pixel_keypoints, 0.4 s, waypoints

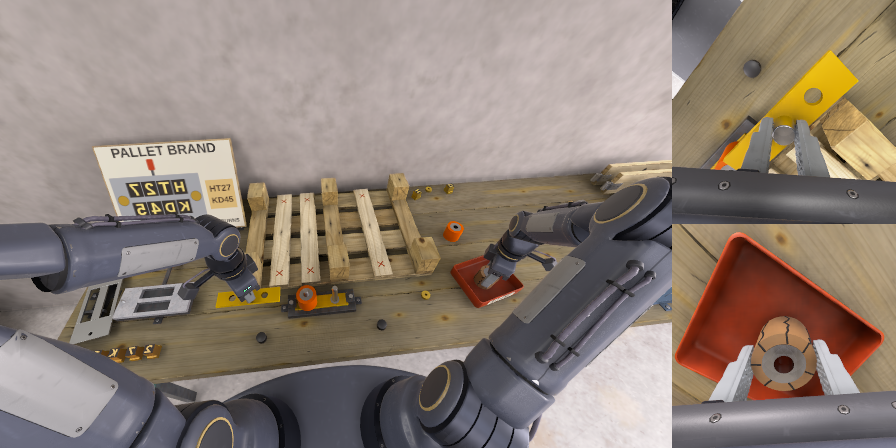R 460 154 775, 0 65 76, -53 64 -55, 54. L -218 169 627, 0 65 76, -69 -55 47, 20. Base. Camera 1521, 0 -65 -76

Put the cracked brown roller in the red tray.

R668544507652565503647589511 L395563498408598491413606506 B500500500
